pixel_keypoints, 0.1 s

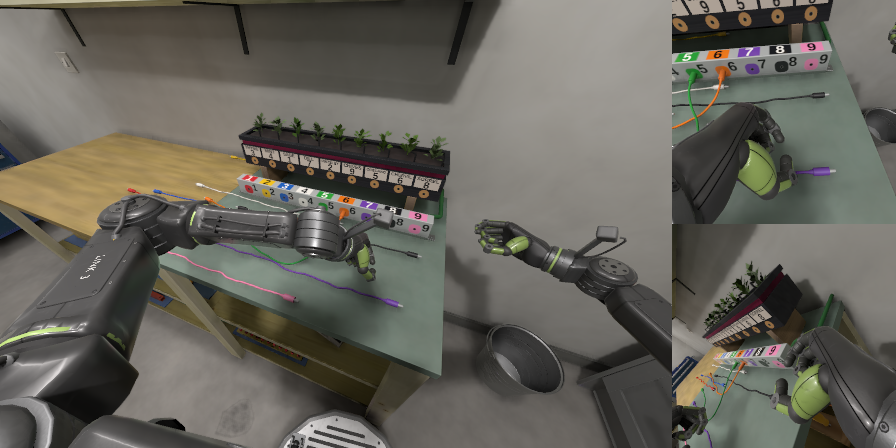R 340 32 548, -96 4 26, 17 -66 73, 8, tips 17 30 106, 18 64 107, 6 44 74, -10 40 66, -22 39 60. L 86 106 515, 47 77 43, -10 53 -84, 9, tips 17 -30 106, 18 -64 108, 6 -44 74, -10 -40 66, -21 -39 60. Base. Camera 505, 0 -74 -68

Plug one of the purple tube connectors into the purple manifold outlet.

R695516500638526495635510505t500499500i500500500m500500500r500501500l500500500 L526518464545590462546572472t500500499i500500500m499500500r500500499l500500500 B500500500
